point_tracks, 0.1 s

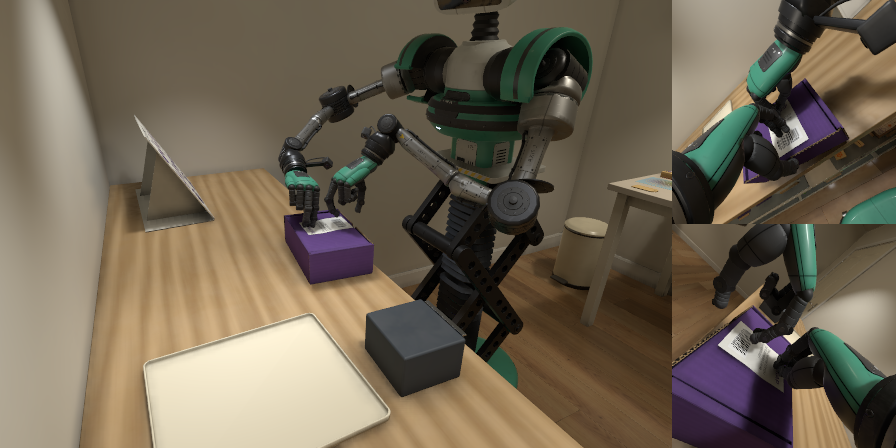R -67 -5 992, 1 100 -6, 39 -6 -92, 0, tips 14 48 122, 23 51 126, 4 49 125, -10 43 56, -22 41 51. L 27 -37 1016, -1 92 39, 94 -13 33, 44, tips 15 -17 125, 23 -76 126, 7 -76 126, -10 -40 66, -21 -39 60. Base. Camera 475, 1 -92 -39
0: (307.4, 172.3, 0.999)
1: (306.4, 221.2, 1.001)
2: (309.1, 220.7, 0.983)
3: (0.014, 0.048, 0.122)
4: (0.023, 0.051, 0.126)
5: (0.004, 0.049, 0.125)
6: (-0.010, 0.043, 0.056)
7: (-0.022, 0.041, 0.051)
10: (346.6, 161.0, 0.970)
11: (357.5, 206.5, 1.027)
12: (333.6, 209.6, 1.006)
13: (0.015, -0.017, 0.125)
14: (0.023, -0.076, 0.126)
15: (0.007, -0.076, 0.126)
16: (-0.010, -0.040, 0.066)
17: (-0.021, -0.039, 0.060)
base: (0.000, 0.000, 0.000)

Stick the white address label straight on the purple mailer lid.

0: (307.3, 173.9, 1.001)
1: (306.1, 222.8, 1.004)
2: (308.8, 222.3, 0.985)
3: (0.017, 0.060, 0.117)
4: (0.021, 0.041, 0.122)
5: (0.005, 0.041, 0.120)
6: (-0.010, 0.043, 0.057)
7: (-0.022, 0.041, 0.052)
10: (346.1, 161.6, 0.969)
11: (357.1, 207.1, 1.026)
12: (333.2, 210.2, 1.005)
16: (-0.010, -0.040, 0.065)
